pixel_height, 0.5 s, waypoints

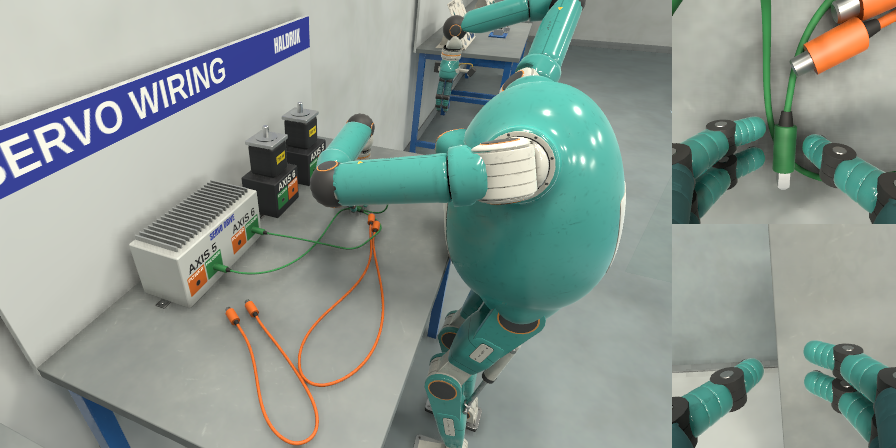R 355 503 1425, -1 100 0, -40 -1 -92, 27, tips 0 -22 145, 12 21 147, -12 21 147. L 62 675 1081, 1 100 1, -61 1 -79, 25, tips 0 21 145, 12 -20 146, -12 -20 146. Base. Camera 699, 0 57 82, 100 0 0

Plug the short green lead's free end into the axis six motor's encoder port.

R443104196500500500499t500500500i500500500m500500500 L357204022500500500486t500494500i500506500m500507500
